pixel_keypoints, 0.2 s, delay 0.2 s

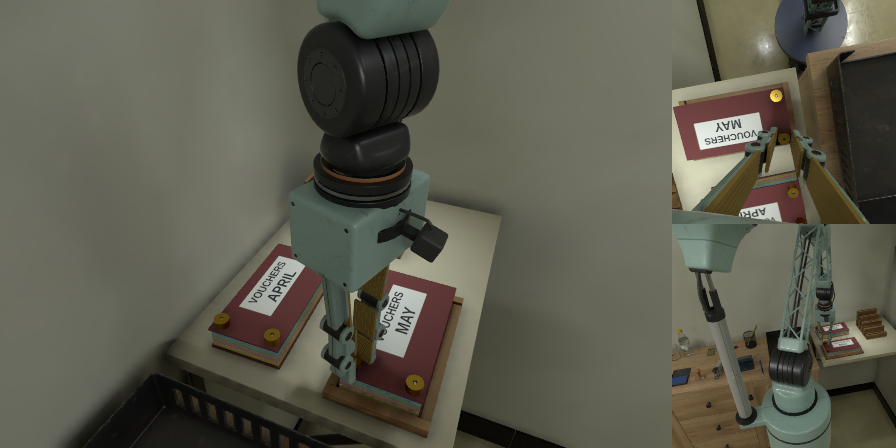R 22 159 543, -1 82 57, -66 42 -62, 28. Camera 510, 1 -82 -57

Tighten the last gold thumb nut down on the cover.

R520581498524670503508711494
